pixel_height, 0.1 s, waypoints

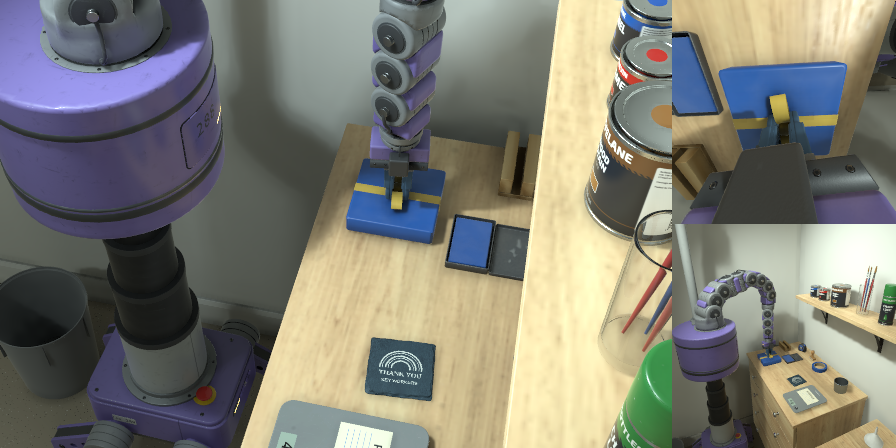R 104 1162 1086, 1 100 0, -100 1 9, 17. Camera 1212, 0 76 66, 100 0 0

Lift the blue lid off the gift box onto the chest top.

R397176086500500500483
